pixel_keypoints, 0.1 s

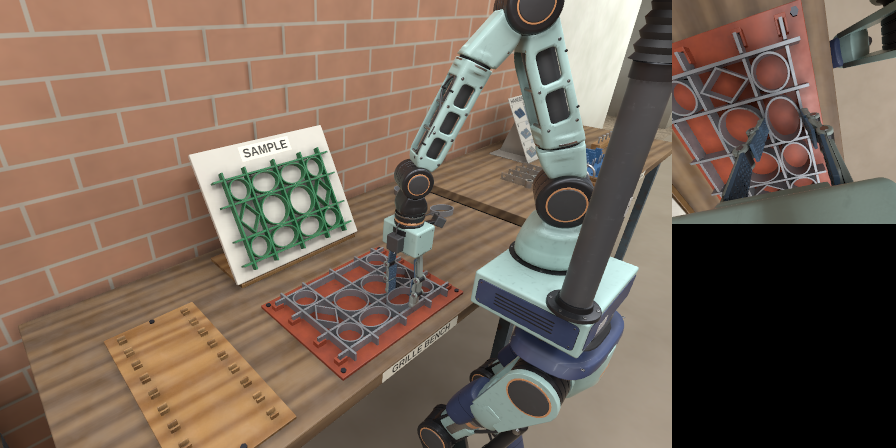R 154 155 969, -1 88 47, 66 36 -66, 57. Base. Camera 650, 0 -88 -48

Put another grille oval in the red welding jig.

R569533501553588498576609504 B500500500
